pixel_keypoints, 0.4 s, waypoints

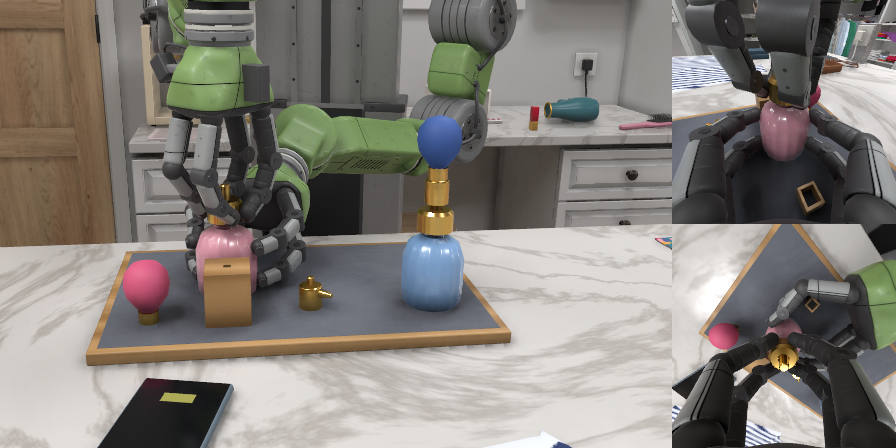R -104 -16 681, -2 95 32, 61 -24 75, 9, tips 19 -13 146, 18 12 146, -18 10 145, -18 -10 145. L -102 32 706, -24 53 -81, -97 -9 22, 49, tips 18 33 146, 18 -32 146, -18 -32 146, -18 33 146. Base. Camera 297, 1 -95 -31

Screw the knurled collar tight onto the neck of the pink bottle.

R383280499377473514399473484t500509496i500483493m500486494r500514494 L434455500370544498423551503t500477494i501533488m501533488r501467489 B500500500
